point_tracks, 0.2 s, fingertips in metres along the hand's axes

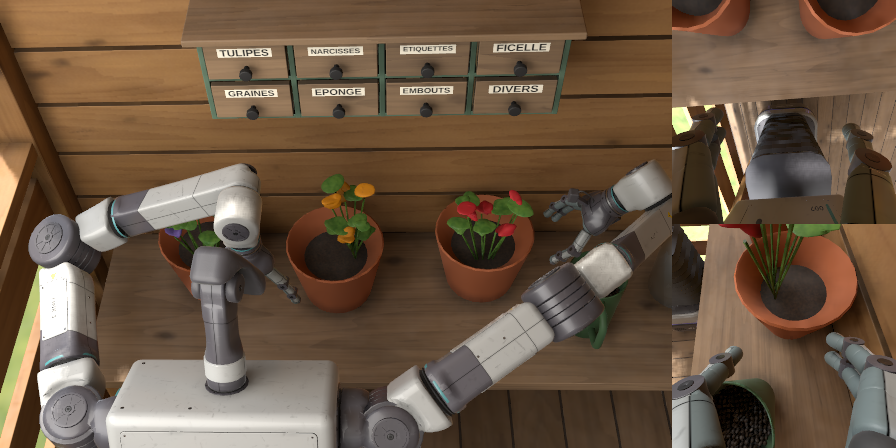R 453 24 1828, -56 43 71, 10 -82 57, 92, tips 0 -55 145, 12 54 146, -12 54 146. L -151 131 1673, 6 61 79, 99 9 -15, 126, tips 0 75 145, 12 -74 147, -12 -74 147. Camera 2260, -5 -62 -78
0: (599.1, 209.4, 1.744)
1: (555.4, 257.5, 1.796)
2: (552.9, 212.8, 1.860)
3 thumb: (0.000, -0.055, 0.145)
4 index: (0.012, 0.054, 0.146)
5 middle: (-0.012, 0.054, 0.146)
10: (246.5, 255.1, 1.579)
11: (293.2, 296.1, 1.663)
12: (218.1, 288.4, 1.684)
13 thumb: (0.000, 0.075, 0.145)
14 index: (0.012, -0.074, 0.147)
15 middle: (-0.012, -0.074, 0.147)

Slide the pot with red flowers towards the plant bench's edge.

0: (592.7, 212.0, 1.789)
1: (549.6, 258.6, 1.841)
2: (547.2, 215.0, 1.905)
10: (246.7, 254.9, 1.579)
11: (293.3, 296.0, 1.663)
12: (218.3, 288.3, 1.684)
